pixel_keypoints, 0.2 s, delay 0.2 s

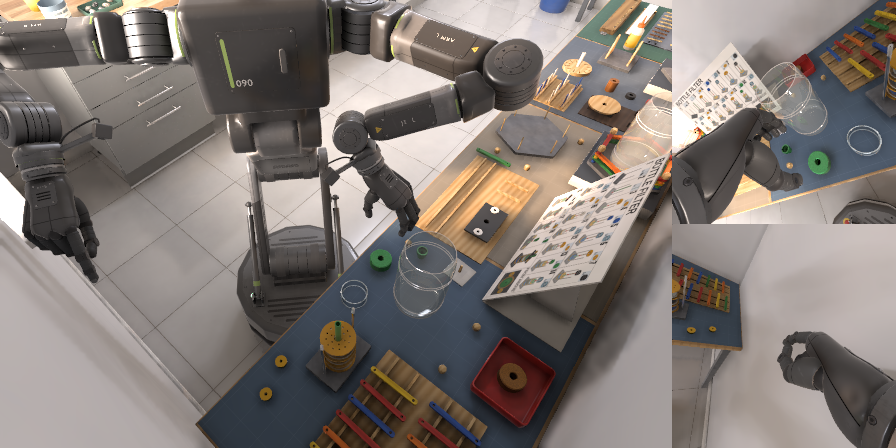R -422 49 703, 7 73 68, 29 63 -72, 0, tips 32 78 95, 29 110 122, 6 40 64, -10 37 59, -22 37 54. L 111 -5 911, 2 61 79, -83 -44 35, 71, tips 15 -4 124, 21 -90 125, 4 -89 125, -13 -90 122, -27 -92 108. Base. Camera 893, -2 -61 -79

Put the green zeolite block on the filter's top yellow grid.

R217461500255536500254548501t500500500i500500500m500500501r500500500l500500501 L550473563529508557565535557t500500500i500500500m500500500r500500500l500500500 B500500500
